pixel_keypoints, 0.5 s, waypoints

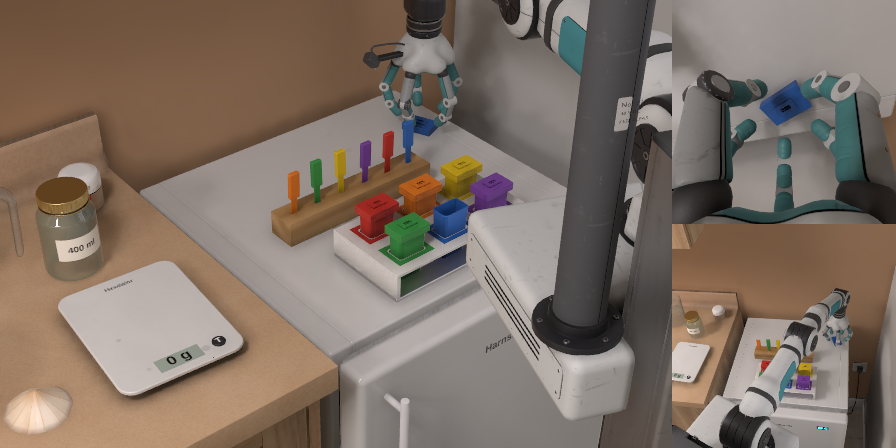R 150 -199 1958, 2 82 57, 50 -50 70, 65, tips 0 -41 146, 39 -12 147, 24 33 147, -24 33 146, -39 -13 147. Base. Camera 1001, -1 -82 -57

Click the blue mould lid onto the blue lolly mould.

R585254508571362507594329508i501500500m500500500r500500500l500500500 B500500500
